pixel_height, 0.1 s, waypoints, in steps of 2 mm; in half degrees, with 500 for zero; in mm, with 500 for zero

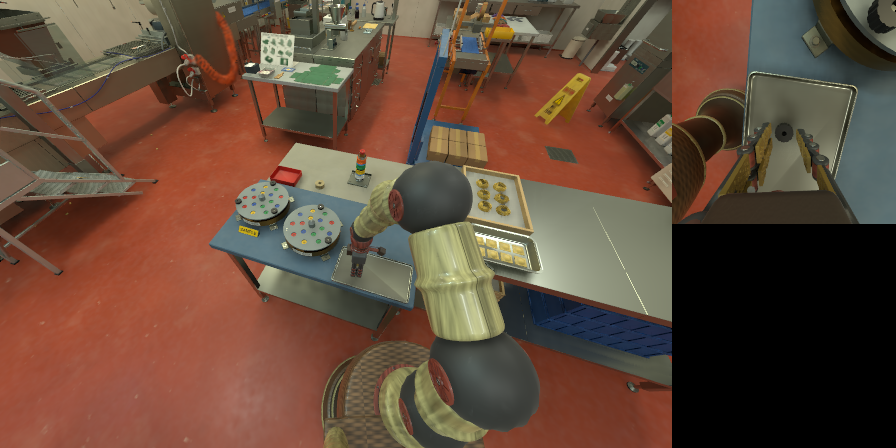R 89 869 438, 0 100 0, 14 0 99, 39. Camera 1764, 0 79 61, 100 0 0

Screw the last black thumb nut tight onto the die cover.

R355269440500500500500
